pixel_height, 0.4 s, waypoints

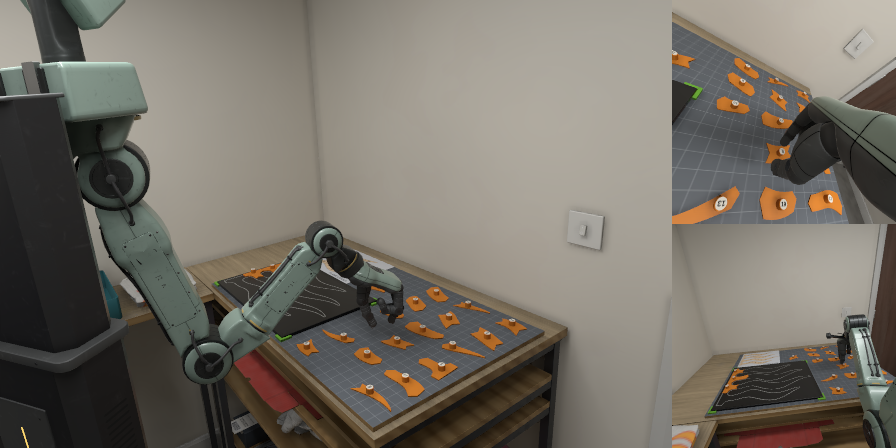R 72 552 1009, 2 100 2, 98 -2 22, 14, tips 19 33 148, 20 80 150, 8 52 89, -13 48 79. Base. Camera 628, -2 29 96, 100 7 0

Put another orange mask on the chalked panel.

R419336073498562499499t500500500i500499500m500500500r500500500 B500500500
